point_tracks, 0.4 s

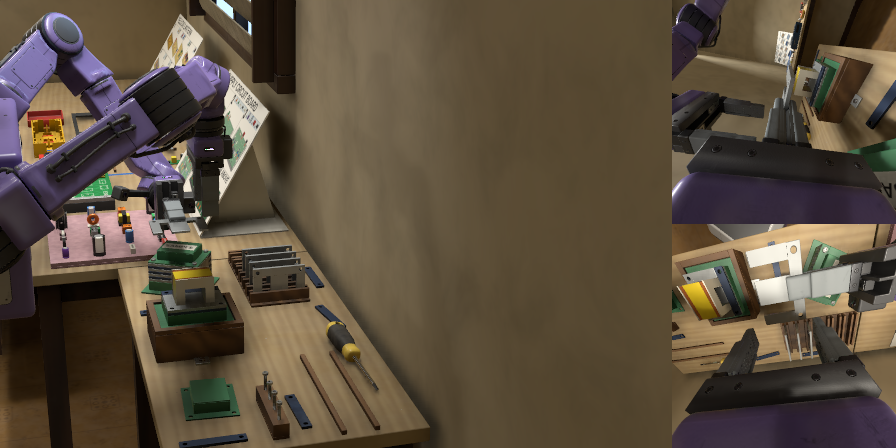R -227 -40 1885, -2 94 34, -28 -33 90, 76. L -281 -4 1909, 28 34 -90, -2 94 35, 5. Base. Camera 1591, 2 -94 -35
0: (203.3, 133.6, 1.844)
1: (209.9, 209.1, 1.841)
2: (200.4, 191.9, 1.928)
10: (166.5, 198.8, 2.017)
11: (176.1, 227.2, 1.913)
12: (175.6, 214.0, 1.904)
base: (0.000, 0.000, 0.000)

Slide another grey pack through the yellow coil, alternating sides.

0: (203.5, 136.7, 1.846)
1: (210.2, 212.1, 1.844)
2: (200.6, 194.4, 1.931)
10: (166.7, 198.6, 2.015)
11: (176.2, 225.8, 1.911)
12: (175.8, 215.1, 1.904)
